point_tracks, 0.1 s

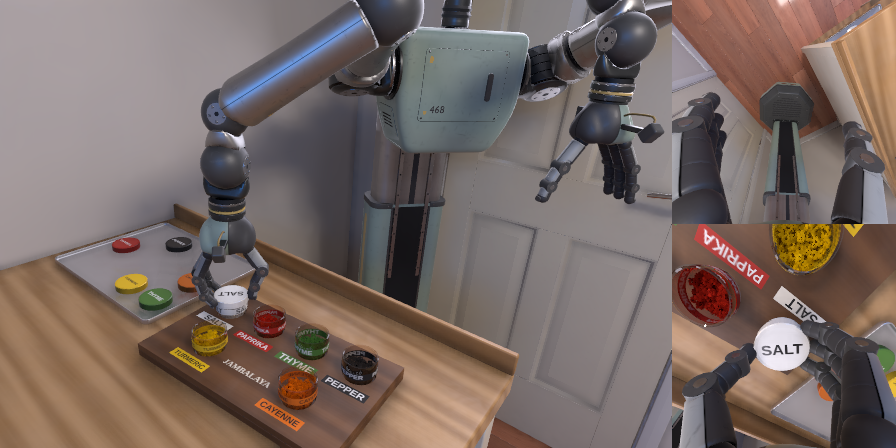R -188 120 808, -6 92 39, -99 -1 -14, 55, tips 0 -39 145, 23 26 147, 0 34 146, -23 24 147. L 411 -54 757, -5 92 39, -97 5 -23, 126, tips 0 76 145, 23 -74 147, 0 -74 147, -23 -74 147. Base. Camera 502, 5 -92 -39
0: (226.9, 228.7, 0.762)
1: (250.3, 290.3, 0.814)
2: (207.3, 290.9, 0.803)
3: (0.000, -0.039, 0.145)
4: (0.023, 0.026, 0.147)
5: (0.000, 0.034, 0.146)
6: (-0.023, 0.024, 0.147)
10: (602.5, 117.7, 0.709)
11: (544.3, 192.0, 0.740)
12: (618.6, 189.1, 0.774)
13: (0.000, 0.076, 0.145)
14: (0.023, -0.074, 0.147)
15: (0.000, -0.074, 0.147)
16: (-0.023, -0.074, 0.147)
base: (0.000, 0.000, 0.000)

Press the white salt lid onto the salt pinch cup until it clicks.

0: (227.9, 234.7, 0.767)
1: (246.9, 295.6, 0.817)
2: (212.8, 296.1, 0.809)
3: (0.000, -0.015, 0.139)
4: (0.023, 0.012, 0.143)
5: (0.000, 0.022, 0.145)
6: (-0.023, 0.011, 0.143)
10: (602.7, 117.8, 0.710)
11: (544.6, 192.1, 0.740)
12: (618.8, 189.2, 0.774)
base: (0.000, 0.000, 0.001)
